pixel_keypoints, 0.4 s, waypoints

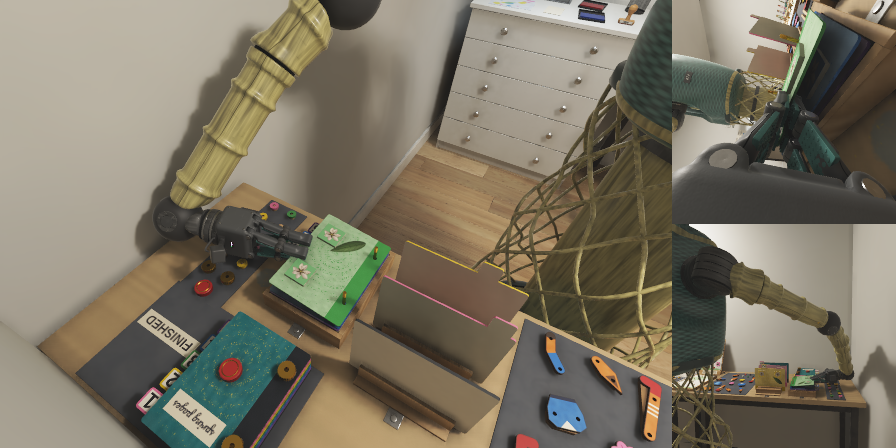R -65 43 654, 97 24 -4, -12 64 76, 2. Base. Camera 1375, 3 -69 -72

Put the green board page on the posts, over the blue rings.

R397503490462522492460537505 B499500500
